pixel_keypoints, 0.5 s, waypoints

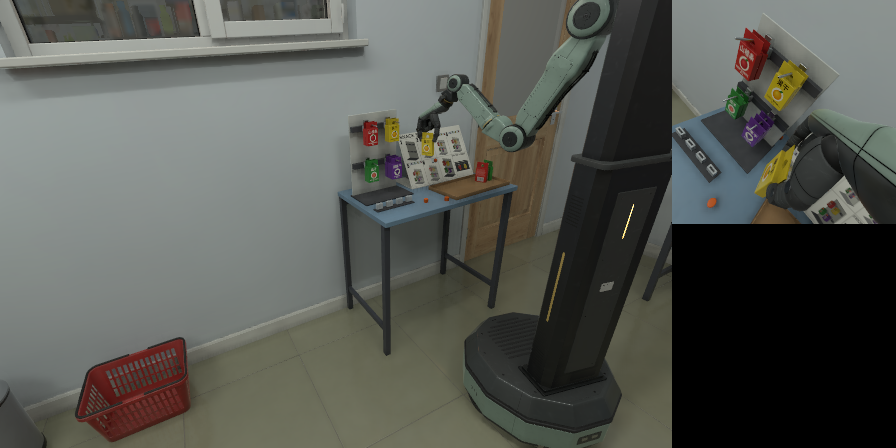R 430 -401 1560, 5 93 36, -64 -25 73, 34, tips 19 20 149, 19 91 150, 8 54 75, -14 52 67. Base. Camera 622, -8 -90 -43

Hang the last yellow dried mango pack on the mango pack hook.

R581321468585362480576362460t500511499i501489499m500499501r500500500
